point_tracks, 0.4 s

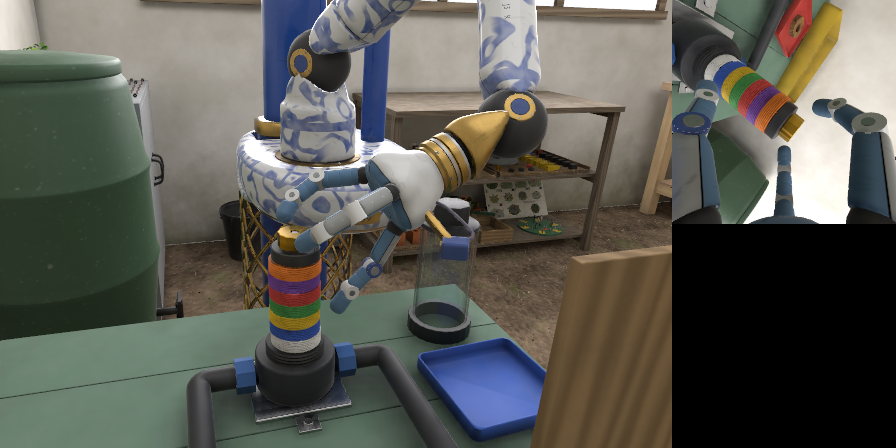R -28 19 520, -86 50 -12, -40 -79 -46, 98, tips 0 -84 146, 38 22 146, -37 22 146. Base. Camera 386, 3 -93 -37
0: (406.8, 183.4, 0.534)
1: (331.0, 284.7, 0.547)
2: (281.3, 194.4, 0.492)
3: (0.000, -0.084, 0.146)
4: (0.038, 0.022, 0.146)
5: (-0.037, 0.022, 0.146)
base: (0.000, 0.000, 0.000)

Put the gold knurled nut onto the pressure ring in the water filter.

0: (406.8, 183.3, 0.534)
1: (326.3, 276.1, 0.542)
2: (287.0, 204.7, 0.498)
4: (0.022, 0.012, 0.146)
5: (-0.022, 0.013, 0.146)
